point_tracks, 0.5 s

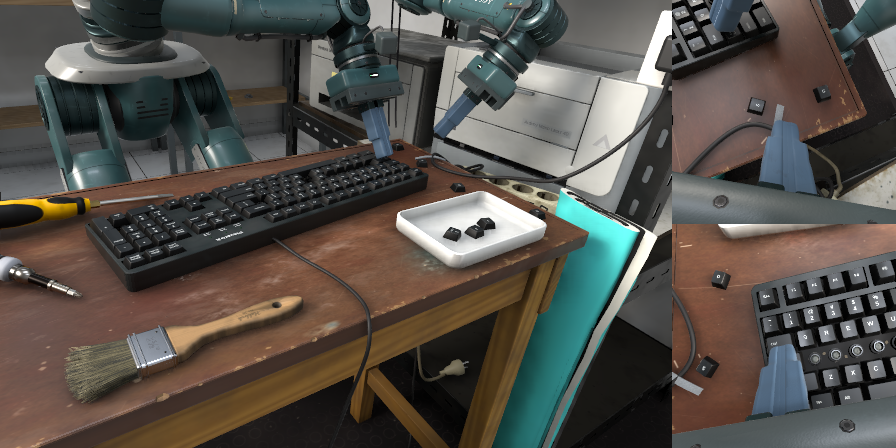R 72 -113 726, 29 96 8, -76 27 -60, 0. L 178 -158 790, -61 69 38, -1 -49 87, 0. Base. Camera 289, 7 -87 -49
0: (360.0, 71.3, 0.717)
1: (386.8, 147.3, 0.732)
2: (377.6, 149.7, 0.720)
10: (495.9, 68.3, 0.745)
11: (441.0, 125.5, 0.799)
12: (443.5, 129.3, 0.782)
base: (0.000, 0.000, 0.000)

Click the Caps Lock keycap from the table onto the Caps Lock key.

0: (358.6, 89.0, 0.730)
1: (385.0, 163.3, 0.745)
2: (375.9, 165.9, 0.733)
